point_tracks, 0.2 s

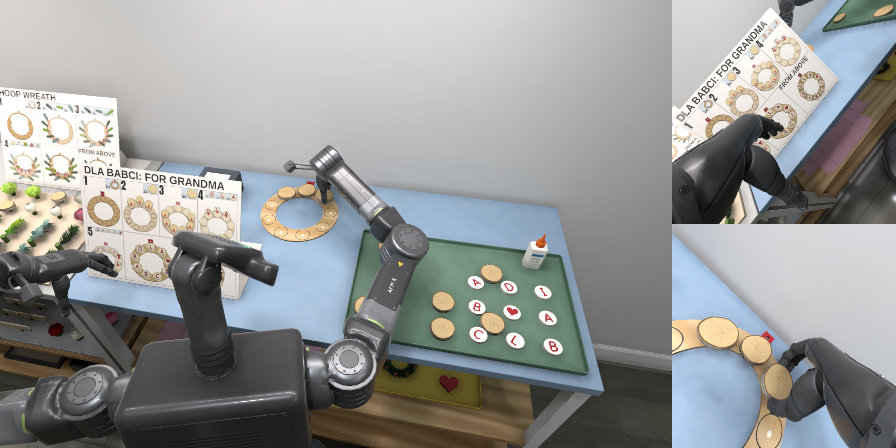R -34 -96 1294, 1 70 71, 2 -71 70, 50, tips 15 13 124, 24 78 125, 7 77 126, -10 43 56, -22 42 51. L -531 144 899, 4 68 73, -52 64 -57, 96, tips 15 12 123, 21 -106 124, 4 -106 125, -13 -107 122, -28 -104 102. Base. Camera 880, -1 -70 -71
0: (322.7, 160.9, 1.209)
1: (323.6, 199.7, 1.270)
2: (324.4, 184.9, 1.319)
3: (0.015, 0.013, 0.124)
4: (0.024, 0.078, 0.125)
5: (0.007, 0.077, 0.126)
6: (-0.010, 0.043, 0.056)
7: (-0.022, 0.042, 0.051)
10: (59.5, 255.3, 0.811)
11: (64.6, 310.4, 0.866)
12: (110.6, 271.0, 0.932)
13: (0.015, 0.012, 0.123)
14: (0.021, -0.106, 0.124)
15: (0.004, -0.106, 0.125)
16: (-0.013, -0.107, 0.122)
17: (-0.028, -0.104, 0.102)
base: (0.000, 0.000, 0.000)

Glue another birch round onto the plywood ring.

0: (322.9, 163.1, 1.215)
1: (323.8, 200.0, 1.281)
2: (324.4, 188.3, 1.320)
3: (0.016, 0.023, 0.123)
4: (0.023, 0.073, 0.125)
5: (0.007, 0.072, 0.125)
7: (-0.021, 0.041, 0.051)
